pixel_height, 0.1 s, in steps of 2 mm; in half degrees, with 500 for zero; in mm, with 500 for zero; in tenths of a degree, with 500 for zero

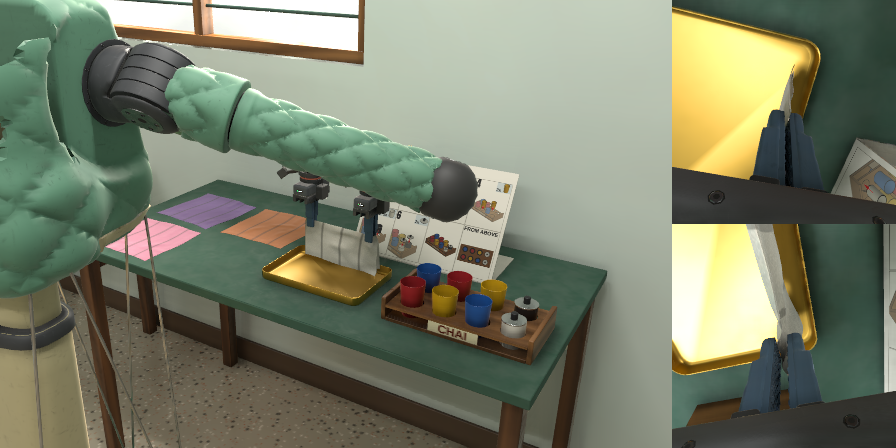R 94 729 1651, -1 100 0, 53 0 85, 8. L -62 728 1749, 0 100 0, 53 0 85, 2. Base. Camera 1626, 0 39 92, 100 -1 0

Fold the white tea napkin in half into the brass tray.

R367240444502500498499 L309225445502500499498 B500500500
